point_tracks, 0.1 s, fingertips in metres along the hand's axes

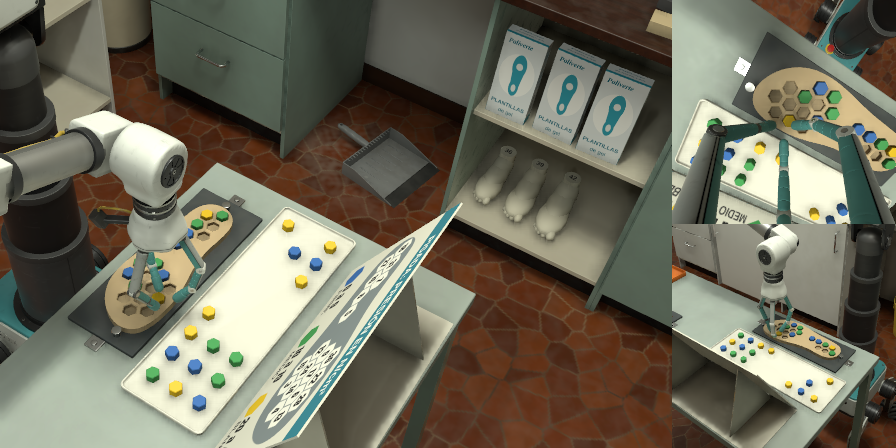R -268 111 1360, -9 67 74, 50 -61 61, 26, tips 0 -20 199, 17 10 199, -17 9 199. Camera 1143, 9 -67 -74
0: (158.1, 244.0, 1.271)
1: (153.5, 304.1, 1.346)
2: (172.0, 284.5, 1.374)
3 thumb: (0.000, -0.020, 0.199)
4 index: (0.017, 0.010, 0.199)
5 middle: (-0.017, 0.009, 0.199)

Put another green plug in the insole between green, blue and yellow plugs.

0: (181.3, 261.0, 1.253)
1: (174.5, 322.3, 1.325)
2: (194.2, 299.5, 1.357)
3 thumb: (0.000, -0.022, 0.199)
4 index: (0.019, 0.011, 0.199)
5 middle: (-0.019, 0.011, 0.199)
